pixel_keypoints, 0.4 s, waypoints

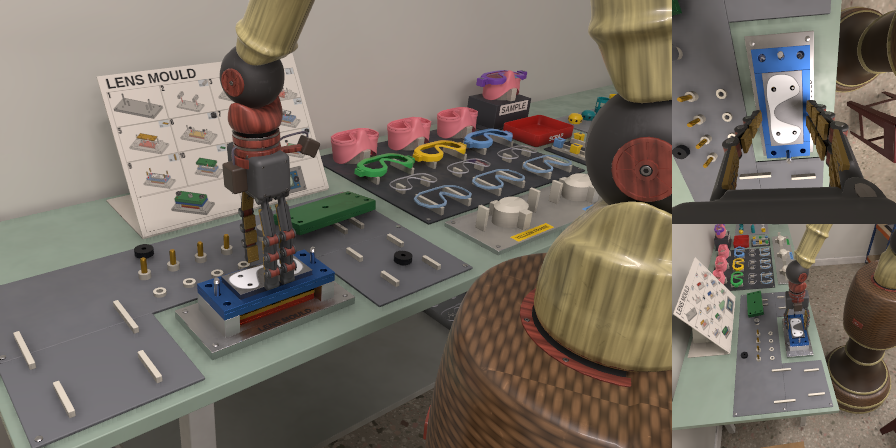R -105 55 955, 1 88 47, 57 38 -73, 70. Base. Camera 573, 4 -89 -46

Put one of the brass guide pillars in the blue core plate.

R375417518384516505381540528 B500500500
